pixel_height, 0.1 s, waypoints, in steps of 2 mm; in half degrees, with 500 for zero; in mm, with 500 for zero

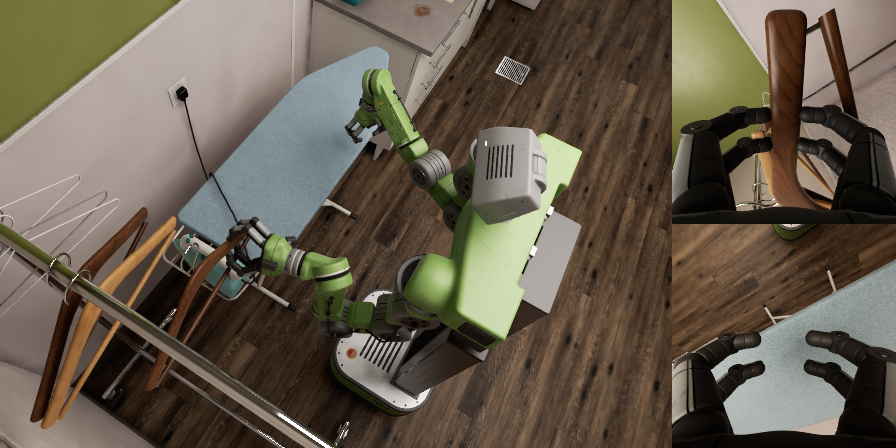R 223 1272 1022, 0 100 0, -85 0 -52, 43, tips 18 -30 130, 18 29 130, -18 30 131, -18 -30 131. L -150 972 453, -94 10 33, -11 82 -56, 25, tips 20 21 129, 18 -20 129, -18 -19 129, -18 22 130. Camera 2257, 9 88 46, 100 -10 0

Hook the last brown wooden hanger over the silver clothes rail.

R363134492499501500500t500499499i500500500m500500500r500500500 L223241651506494503486t498485491i500524487m500525484r500473483
